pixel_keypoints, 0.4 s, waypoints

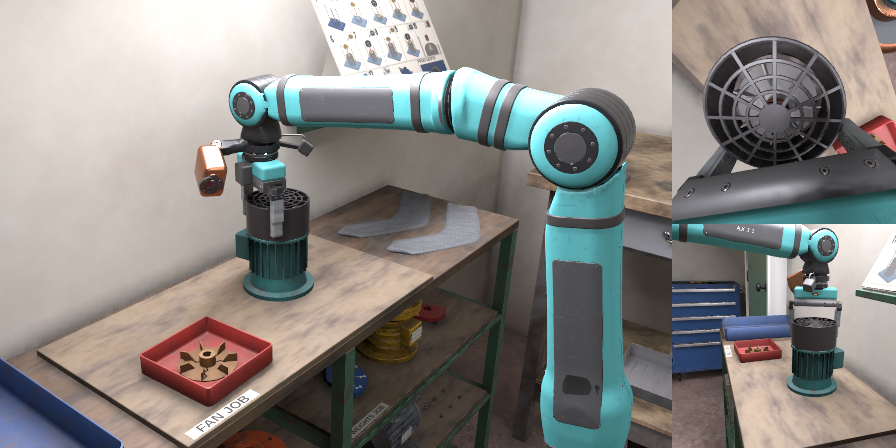R -139 -10 1290, -2 92 39, 52 35 -78, 110. Camera 654, 2 -92 -39

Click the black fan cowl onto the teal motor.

R420399497407474497437509496
